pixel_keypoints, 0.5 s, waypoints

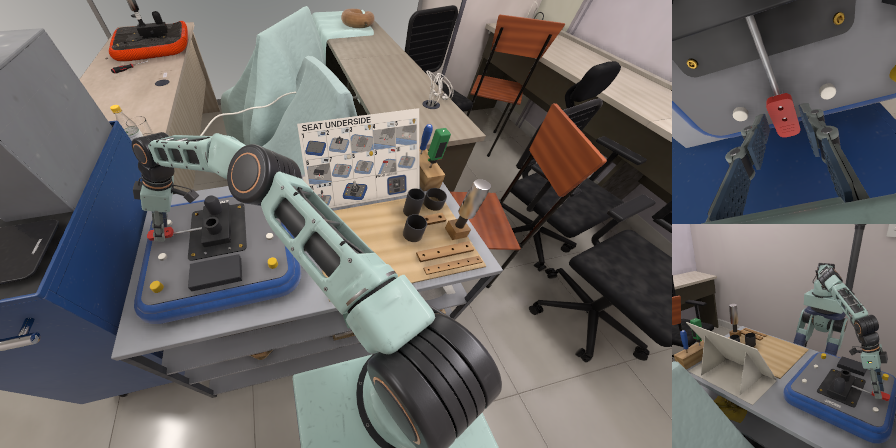R -511 13 821, -37 64 67, 23 76 -60, 43. Base. Camera 770, 0 -62 -78

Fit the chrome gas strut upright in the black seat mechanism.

R322449467327481476323510467 B500500500
